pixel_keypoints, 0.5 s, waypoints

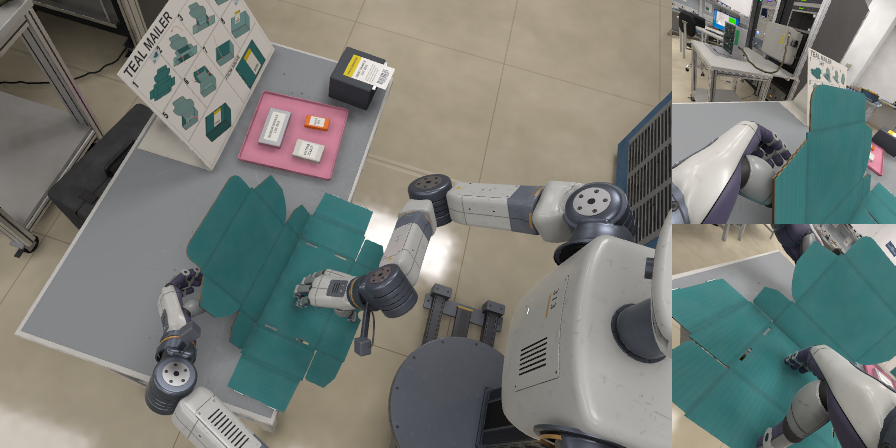R -21 178 1003, -6 42 90, -95 -30 8, 96, tips 15 -12 123, 21 106 124, 4 106 125, -13 107 122, -28 104 102. L -248 111 936, 46 -37 81, 78 61 -17, 24, tips 15 -27 125, 21 -66 125, 4 -66 125, -12 -67 122, -27 -69 109. Base. Camera 994, 7 -44 -89

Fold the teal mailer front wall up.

R489602513515640508463616514t501500500i500500500m501499502r500500500 L310715455367671466347646466t499501500i500500500m500500500r500500500l500500500
